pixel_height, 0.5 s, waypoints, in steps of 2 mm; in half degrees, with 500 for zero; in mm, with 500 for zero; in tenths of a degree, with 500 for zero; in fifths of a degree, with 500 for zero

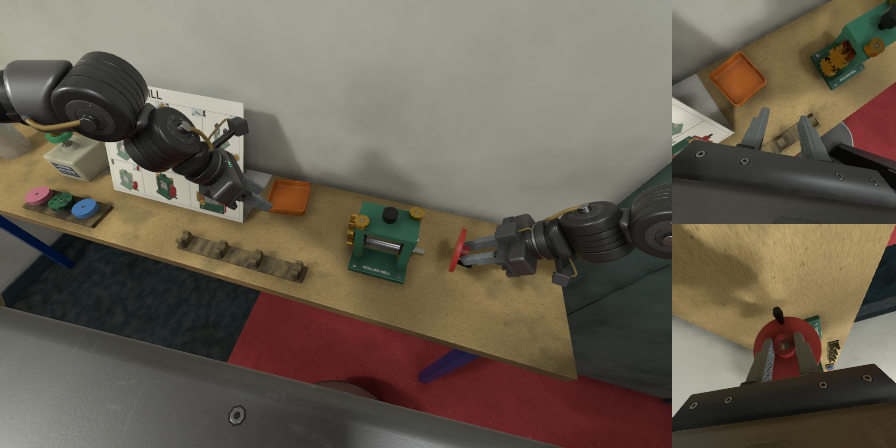R 283 525 303, -56 78 27, -44 0 -90, 28. L -154 439 385, 45 86 24, 48 0 -88, 41. Base. Head 12 54. Camera 1485, 0 81 59, 100 0 0

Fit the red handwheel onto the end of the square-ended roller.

R461259466505481511472 L260196523 B500500500
